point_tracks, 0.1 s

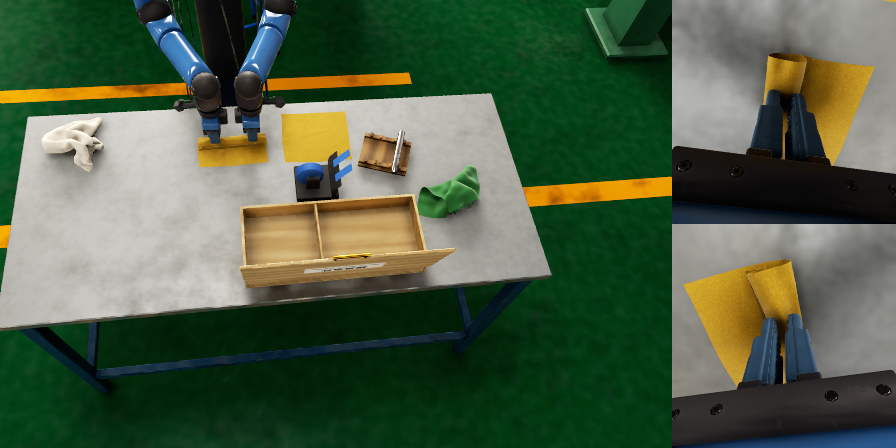R -368 -263 1733, -7 48 88, -11 -88 47, 10. L -255 -271 1746, -8 47 88, 10 88 -47, 10. Base. Camera 2312, 8 -48 -88
0: (209.3, 110.6, 1.628)
1: (214.0, 140.3, 1.726)
2: (213.9, 132.3, 1.740)
10: (249.5, 108.9, 1.641)
11: (251.7, 138.4, 1.739)
12: (251.4, 130.4, 1.753)
base: (0.000, 0.000, 0.000)

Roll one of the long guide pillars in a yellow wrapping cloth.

0: (209.1, 109.4, 1.623)
1: (213.8, 139.2, 1.721)
2: (213.7, 131.2, 1.735)
10: (249.5, 107.3, 1.634)
11: (251.7, 137.0, 1.732)
12: (251.4, 129.1, 1.746)
